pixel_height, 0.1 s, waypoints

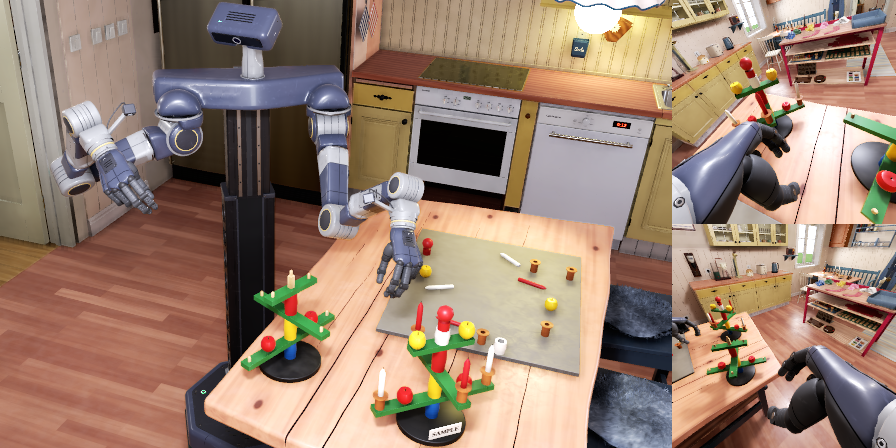R -393 701 1421, 56 82 14, 25 0 -97, 46, tips 15 16 125, 23 77 126, 6 78 126, -10 40 66, -21 39 59. L 153 872 1370, -33 93 -12, -35 0 94, 44, tips 14 -17 124, 24 -76 125, 6 -77 125, -10 -40 66, -21 -39 59. Base. Camera 1063, 2 46 89, 100 -4 0

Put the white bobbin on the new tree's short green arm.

R149200362500500500501t500500500m500500500r500501500l500501499 L392289173499508504500t500500500i500500500m500500500r500500499l501500499 B500500500
